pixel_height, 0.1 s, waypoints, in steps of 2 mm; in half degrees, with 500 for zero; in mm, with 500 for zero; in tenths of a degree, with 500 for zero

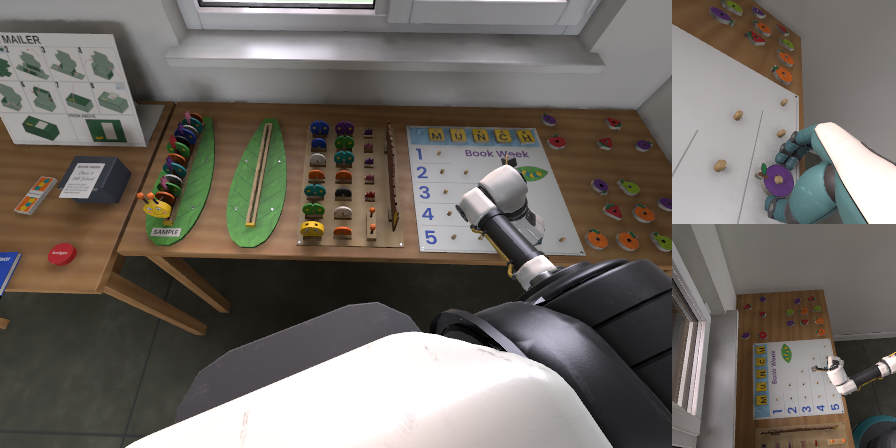R 448 717 364, 0 100 0, 95 0 -31, 38, tips 15 20 124, 24 72 125, 6 73 125, -10 43 56, -22 42 51. Base. Camera 1497, 0 87 49, 100 0 0

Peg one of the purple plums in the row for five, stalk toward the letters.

R509237390500501500507t500496500i500504500m500504500r500498504l500499502 B500500500
